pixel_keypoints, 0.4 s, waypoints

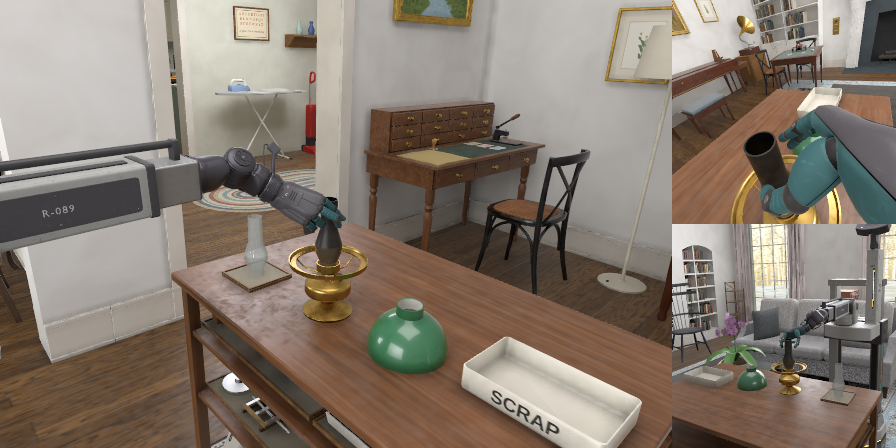R -23 -16 1093, 43 43 79, 80 22 -56, 60, tips 15 11 122, 24 86 123, 6 85 123, -9 31 78, -18 32 70. Base. Camera 1384, 2 -94 -34

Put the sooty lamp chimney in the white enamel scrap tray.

R467456514482489507502497519t500512500i500489499m500485500r501500500l500500500
